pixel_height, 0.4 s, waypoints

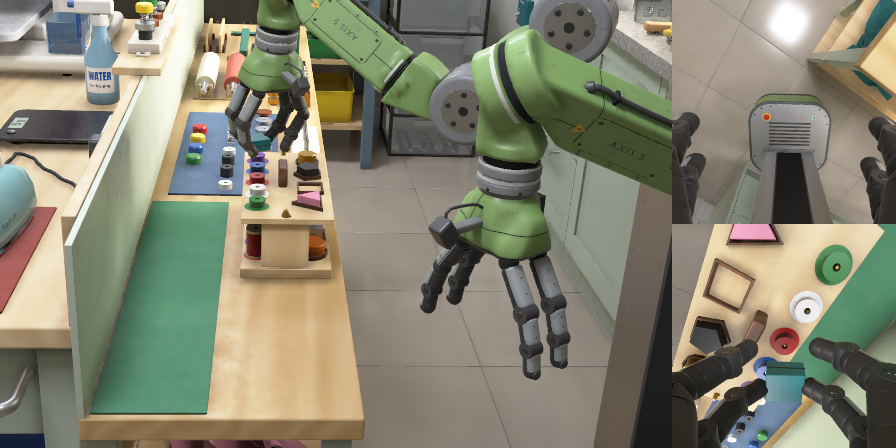R -89 467 1380, -11 98 14, -82 -1 -57, 39, tips 18 -27 147, 18 27 147, -18 22 147, -18 -21 147. L 175 474 848, 0 100 0, -58 0 81, 126, tips 18 74 147, 18 -74 147, -18 -74 147, -18 74 147. Base. Camera 636, 2 40 92, 100 -4 0

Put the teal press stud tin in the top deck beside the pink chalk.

R309157154499546499499t500500500i500500500m500486495r500514495 L490326162500500500500 B500500500
